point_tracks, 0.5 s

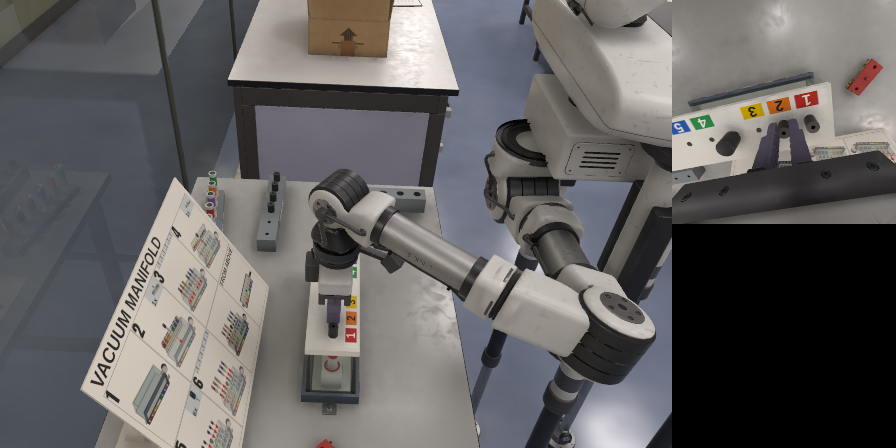R -4 138 895, -4 77 64, -3 64 -77, 14. Base. Camera 827, 3 -77 -64
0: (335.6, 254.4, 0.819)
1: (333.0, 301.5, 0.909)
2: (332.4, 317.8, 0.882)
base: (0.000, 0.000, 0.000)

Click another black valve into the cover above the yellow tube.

0: (336.2, 252.7, 0.816)
1: (333.6, 296.3, 0.912)
2: (332.7, 319.8, 0.874)
